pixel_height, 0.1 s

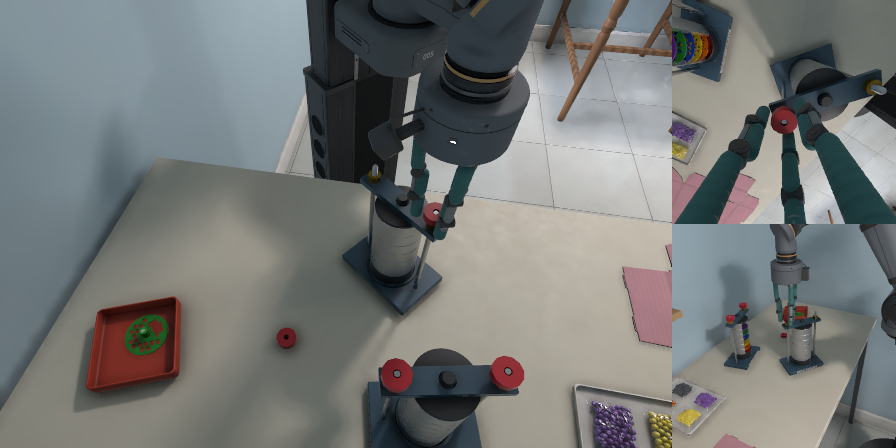R 120 435 330, 0 100 0, -91 0 42, 37. Base. Camera 657, -2 81 59, 100 2 0

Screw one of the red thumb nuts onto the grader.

R436212223500501500504 B500500500
